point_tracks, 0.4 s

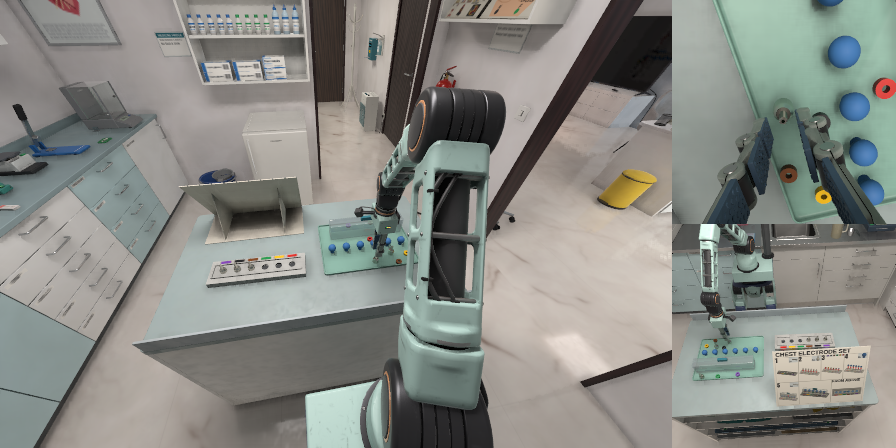R 155 91 832, 0 74 68, -14 -67 73, 26. Base. Camera 1573, 0 -73 -68
0: (381.2, 223.8, 0.751)
1: (378.4, 252.2, 0.815)
2: (375.0, 243.0, 0.849)
base: (0.000, 0.000, 0.000)

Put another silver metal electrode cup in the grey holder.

0: (380.3, 228.1, 0.764)
1: (377.7, 255.7, 0.828)
2: (374.4, 246.5, 0.862)
